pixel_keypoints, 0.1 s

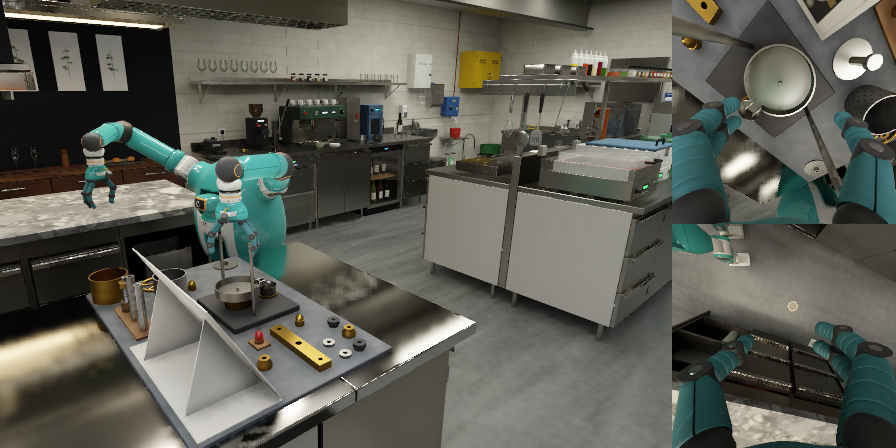R -924 -86 1749, -1 96 29, -45 26 -86, 67, tips 0 -43 145, 12 42 146, -12 41 147. L -296 75 1285, -1 96 29, -100 -3 7, 105, tips 0 66 146, 12 -55 146, -12 -57 147. Base. Camera 658, 0 -95 -30

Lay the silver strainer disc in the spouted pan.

R262421500277461503255470497t500500500i500500500m500500500 L391461515377519518411522513t500490500i500512500m500512500 B500500500
